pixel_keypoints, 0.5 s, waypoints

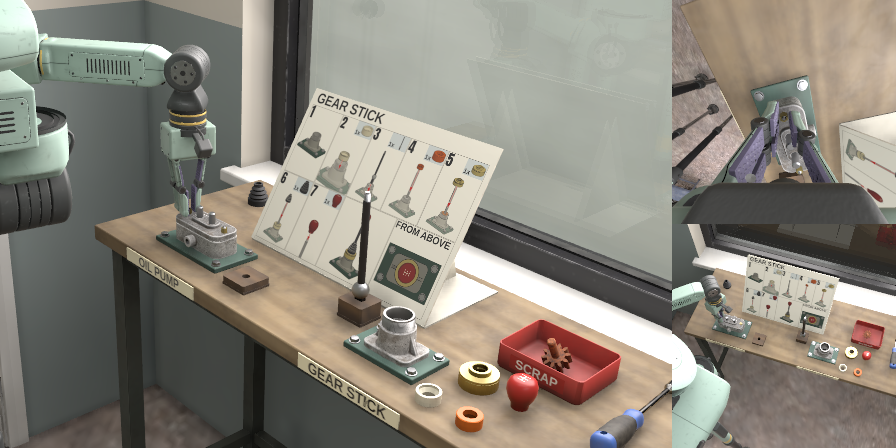R -265 -39 1621, -6 91 40, 87 -15 47, 14. Base. Camera 700, 5 -92 -40

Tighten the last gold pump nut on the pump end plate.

R352372500347467504359466496 B500500500
